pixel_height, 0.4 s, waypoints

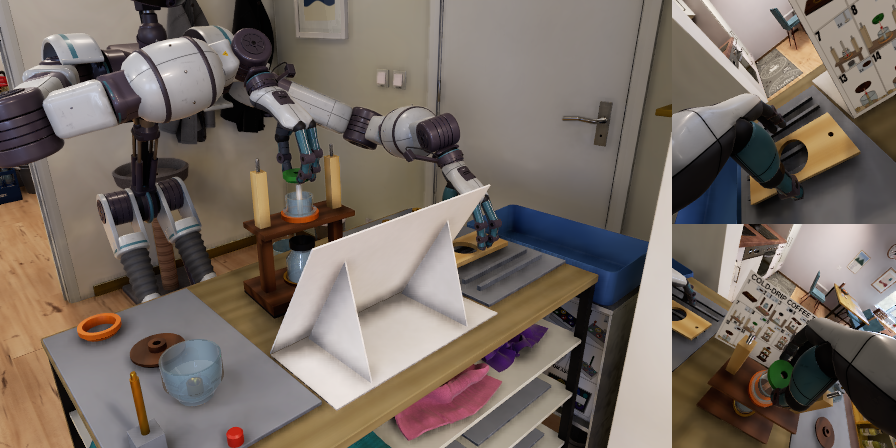R -90 308 1059, 1 100 -2, 63 -2 -78, 52, tips 21 22 153, 31 95 155, 5 94 155. L 291 517 1185, 0 100 0, -61 0 79, 106, tips 21 5 154, 34 -121 155, 9 -121 154. Base. Camera 588, -1 38 93, 100 3 0

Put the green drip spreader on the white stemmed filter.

R296169277500500500485t501514498i500490499m500495499 L463232071500500500500t500500500m500499500 B500500500
